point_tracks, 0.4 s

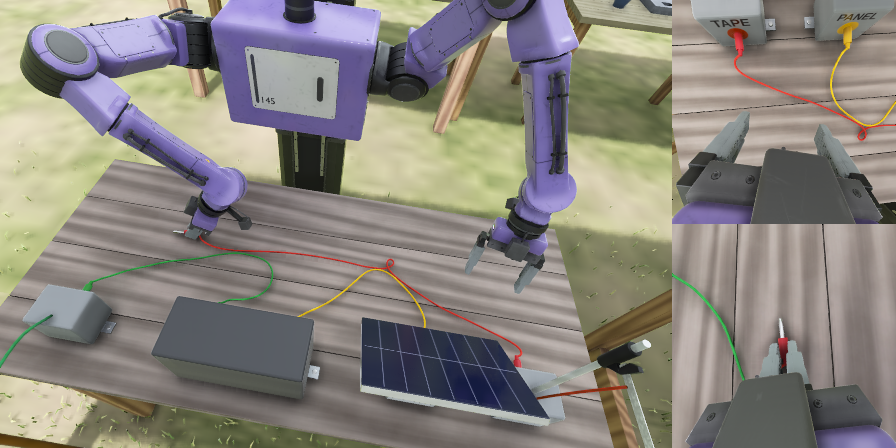R -361 16 895, -60 47 65, 2 -80 60, 12. L 334 110 748, -20 81 56, -91 -36 19, 94. Base. Camera 772, 6 -59 -80
0: (209.7, 205.6, 0.817)
1: (190.5, 234.8, 0.885)
2: (193.8, 224.4, 0.905)
10: (520.8, 229.6, 0.681)
11: (466.4, 264.6, 0.759)
12: (520.4, 285.4, 0.737)
base: (0.000, 0.000, 0.000)

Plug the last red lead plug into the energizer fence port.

0: (210.2, 196.3, 0.786)
1: (191.0, 226.6, 0.856)
2: (192.6, 220.0, 0.868)
10: (520.8, 229.5, 0.682)
11: (466.5, 264.5, 0.759)
12: (520.4, 285.3, 0.737)
